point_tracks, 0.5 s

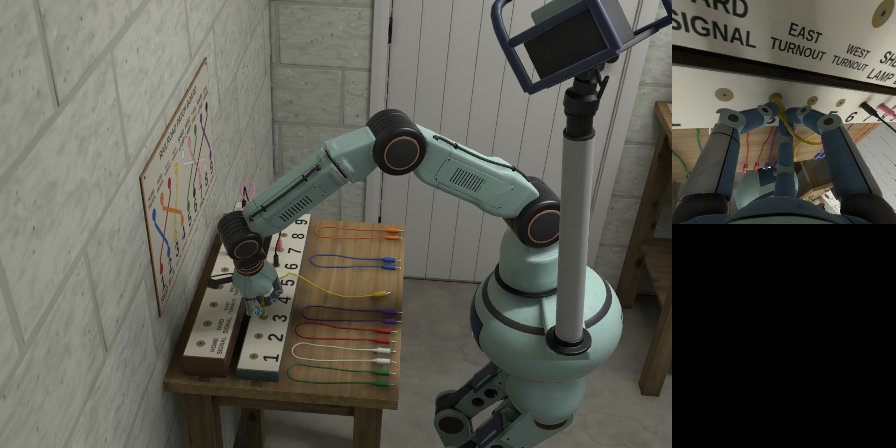R -158 173 1787, 11 60 79, 33 -78 54, 5, tips 0 -15 148, 5 7 145, -5 6 145. Base. Camera 1239, 2 -82 -57
0: (251.8, 272.0, 1.692)
1: (260.2, 307.0, 1.781)
2: (264.5, 297.7, 1.794)
3: (0.000, -0.015, 0.148)
4: (0.005, 0.007, 0.145)
5: (-0.005, 0.006, 0.145)
base: (0.000, 0.000, 0.000)

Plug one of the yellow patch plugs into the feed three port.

0: (251.8, 276.2, 1.698)
1: (260.7, 310.0, 1.788)
2: (264.1, 302.4, 1.799)
3: (0.000, -0.006, 0.144)
4: (0.001, 0.001, 0.142)
5: (-0.002, 0.001, 0.143)
